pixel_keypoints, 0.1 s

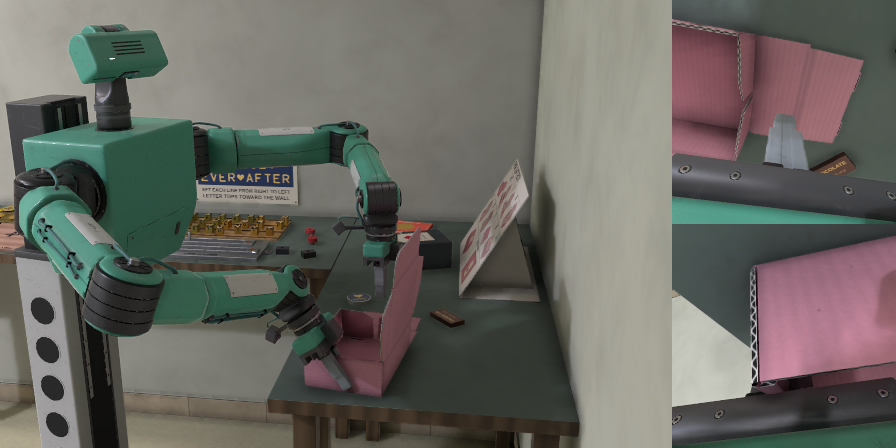R 20 292 1427, 56 83 5, 33 -28 90, 10. L 98 148 1659, 2 97 23, 33 -22 92, 0. Base. Camera 714, -1 -96 -29

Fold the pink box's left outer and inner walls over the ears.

R474661502508744503512735499 L552520528553595530551599530 B500500500
